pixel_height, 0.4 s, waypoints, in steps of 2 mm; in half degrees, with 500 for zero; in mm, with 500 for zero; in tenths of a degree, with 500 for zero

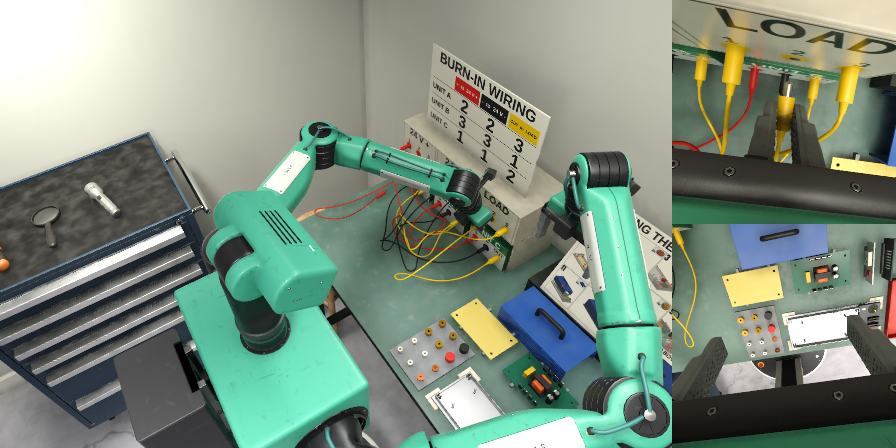R 395 788 600, 0 100 0, 50 0 -87, 110. L 317 1032 891, 35 91 21, 51 0 -86, 14. Base. Camera 2004, -5 75 66, 100 7 0

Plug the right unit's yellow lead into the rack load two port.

R563250608500500500500 L481222487500500500494 B500500500
